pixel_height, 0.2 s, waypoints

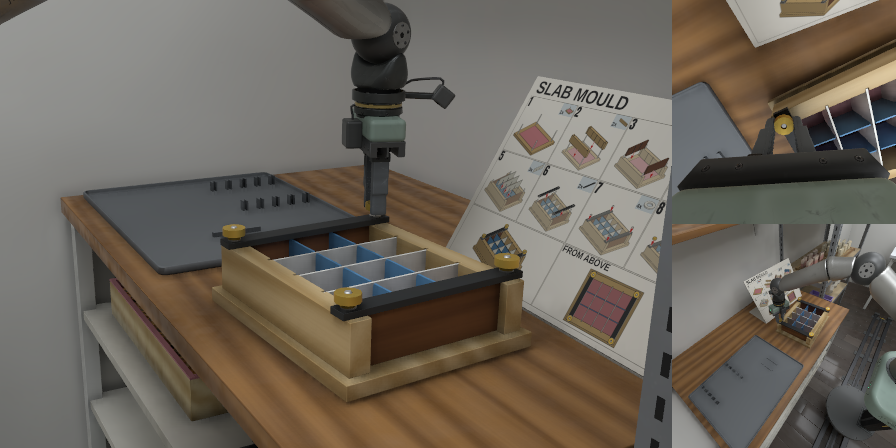R 57 293 1087, 0 100 0, 20 0 -98, 25. Base. Camera 400, 0 29 96, 100 -2 0

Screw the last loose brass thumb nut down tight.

R376201107500554499475 B500500500
